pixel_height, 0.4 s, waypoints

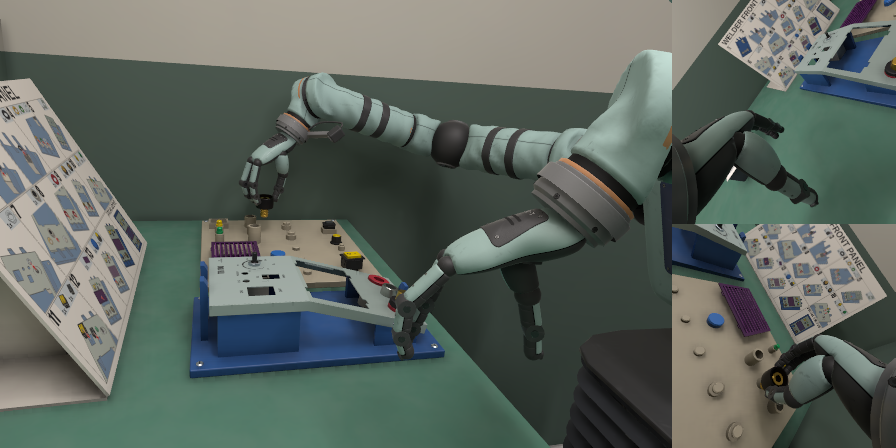R -112 221 864, -4 100 4, -82 -1 -57, 24, tips 13 21 104, 20 58 105, 5 58 105. L 114 190 333, 0 100 0, 100 0 -2, 81, tips 13 10 103, 17 -88 105, 3 -88 105. Base. Camera 294, 2 29 96, 100 -7 0

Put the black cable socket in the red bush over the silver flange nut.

R283202076506448503485t501518495i499491498m500490497 L468342104t500501500i500500500m500500500
